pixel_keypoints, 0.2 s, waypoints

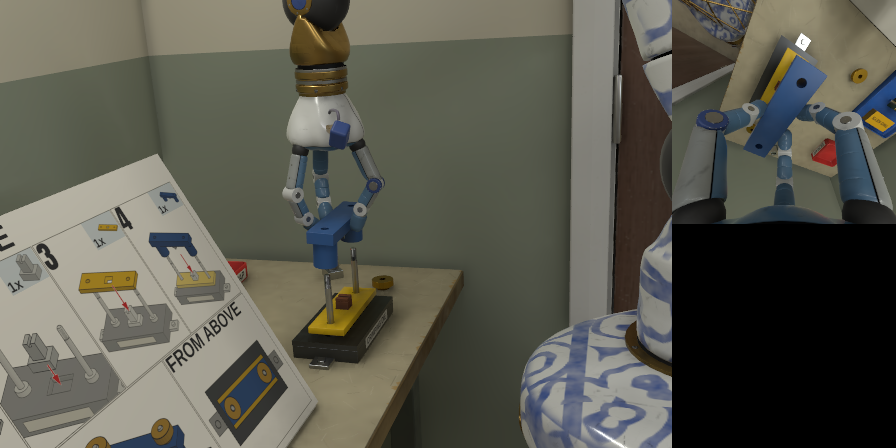R -6 -7 932, 6 96 28, -94 -3 33, 34, tips 0 -30 147, 19 12 145, -19 12 145. Base. Camera 408, -7 -96 -29

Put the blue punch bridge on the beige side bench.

R467324508491473510460473505t500516494i496488497m503490497 B500500500
